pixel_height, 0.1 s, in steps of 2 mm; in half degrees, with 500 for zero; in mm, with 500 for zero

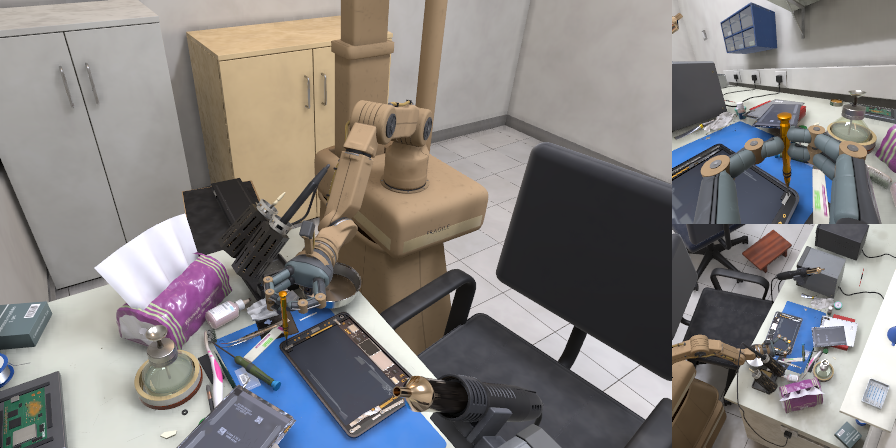R -77 494 517, -35 -1 -94, -94 0 35, 2, tips 0 -7 107, 10 9 110, -10 9 110. Camera 1337, 0 55 83, 100 0 0

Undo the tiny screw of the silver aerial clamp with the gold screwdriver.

R283308422500500500498t500515483i500489495m500488494
